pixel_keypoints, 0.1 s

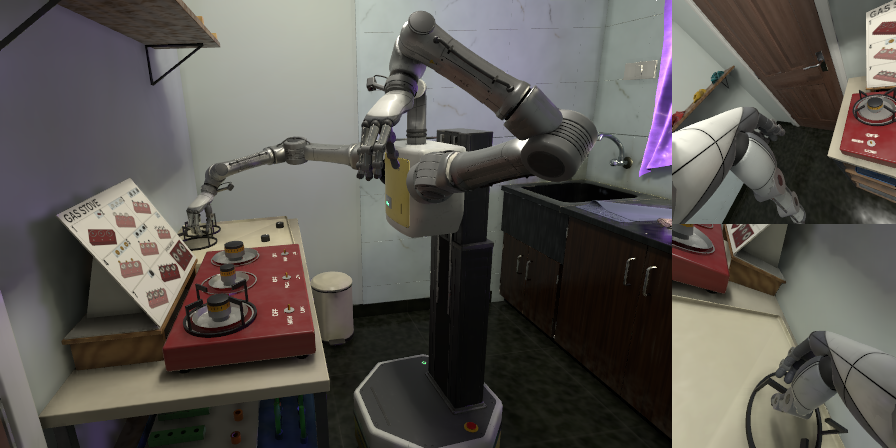R -523 26 1626, 4 96 28, -56 26 -79, 24, tips 15 30 134, 25 70 136, 7 70 135, -11 44 71. L 86 -113 817, 4 96 29, 53 -26 81, 104, tips 9 10 133, 25 -112 135, 6 -113 135, -11 -113 131. Base. Camera 535, -4 -96 -28

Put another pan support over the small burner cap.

R363464500371507497364510503t501504500i500495500m500497500r500500500 L542320500 B500500500
